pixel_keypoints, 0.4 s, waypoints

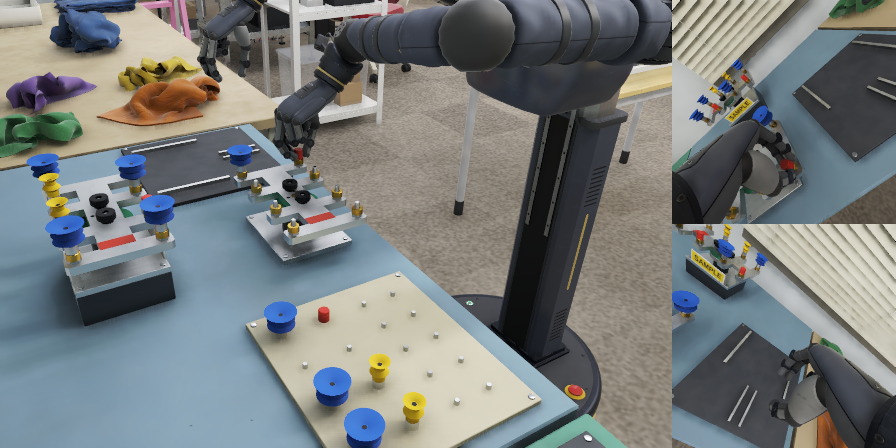R -217 -307 1204, 0 85 52, -87 25 -42, 37, tips 15 21 124, 24 72 125, 6 73 125, -10 40 66, -21 39 59. L -72 -134 1092, -2 86 52, 91 -20 37, 9, tips 15 -31 124, 24 -54 125, 6 -56 124, -10 -43 56, -22 -42 51. Base. Camera 547, 1 -85 -52

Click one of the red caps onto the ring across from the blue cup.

R387182500407269501379276499t500500500i500500500m500500501r500500500l499500500 L459276470473371476449377468t500508500i500486500m500490500r500500504l500502504 B500500500
